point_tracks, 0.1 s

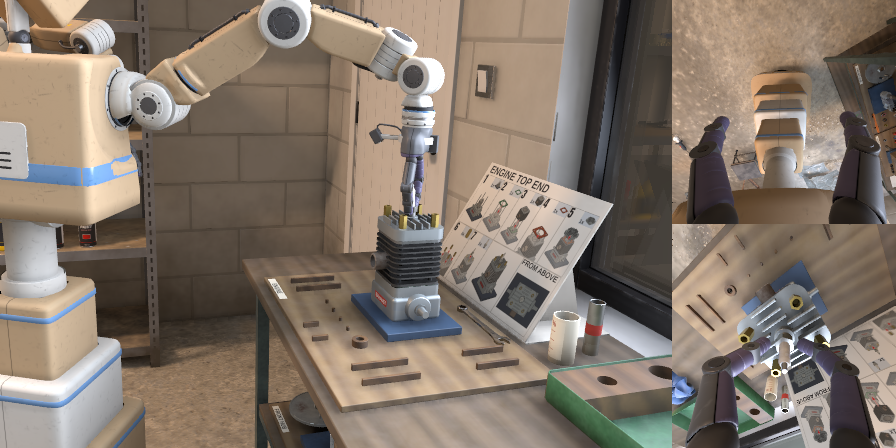R 141 -35 1230, -4 96 26, 33 -23 91, 31, tips 0 -24 146, 0 23 147. L -546 -133 1584, -4 96 26, 98 9 -16, 126, tips 0 75 146, 0 -74 147. Base. Camera 529, 4 -96 -27
0: (415.3, 140.0, 1.199)
1: (407.3, 206.9, 1.207)
2: (413.4, 201.3, 1.253)
3: (0.000, -0.024, 0.146)
4: (0.000, 0.023, 0.147)
10: (105.6, 117.7, 1.552)
11: (136.5, 170.1, 1.572)
12: (80.2, 165.6, 1.595)
13: (0.000, 0.075, 0.146)
14: (0.000, -0.074, 0.147)
base: (0.000, 0.000, 0.000)

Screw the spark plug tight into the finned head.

0: (415.0, 139.8, 1.198)
1: (410.5, 207.0, 1.206)
2: (410.8, 200.6, 1.255)
3: (0.000, -0.025, 0.146)
10: (105.7, 117.6, 1.552)
11: (136.5, 170.0, 1.572)
12: (80.2, 165.5, 1.595)
